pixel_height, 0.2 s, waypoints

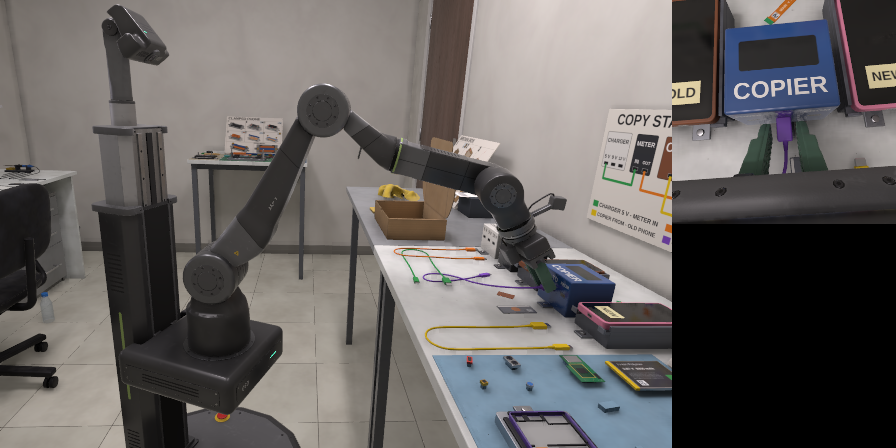R 435 329 784, 55 84 3, 7 0 -100, 25. Base. Camera 382, 1 27 96, 100 -4 0

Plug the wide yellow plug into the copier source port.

R541274069
